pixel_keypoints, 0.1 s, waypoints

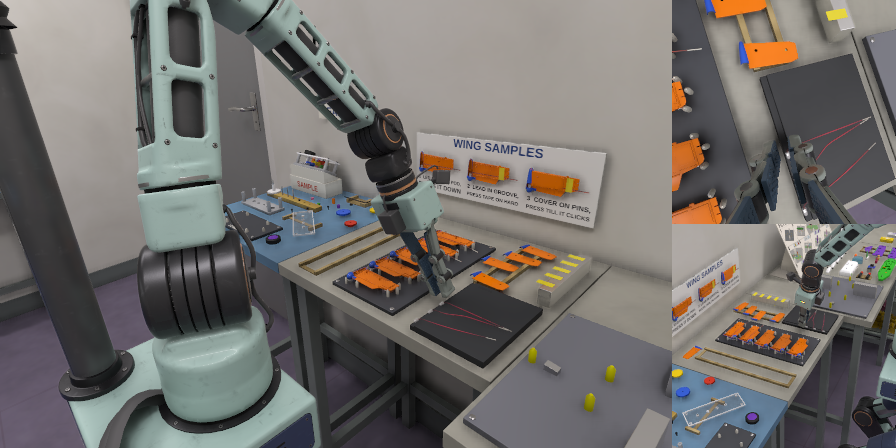R 179 104 732, 42 87 27, 56 -1 -83, 13. Base. Camera 423, -7 -92 -38

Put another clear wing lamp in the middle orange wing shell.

R571508520595596506609597505 B500500500
